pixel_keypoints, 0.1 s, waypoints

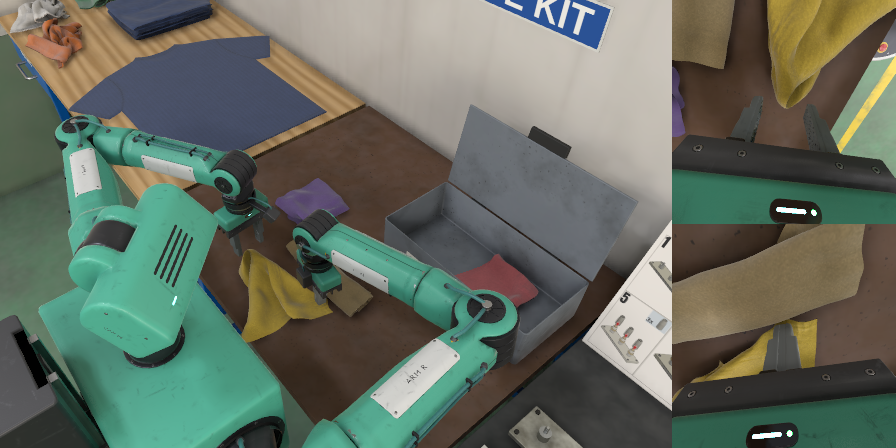R -34 162 1238, 1 70 71, 51 61 -61, 0. L -196 43 1266, 3 69 72, -73 51 -46, 49. Base. Camera 1012, -2 -70 -71

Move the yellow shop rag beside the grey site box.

R481556502481605501486614501 L405448488402521486423493491 B499500500
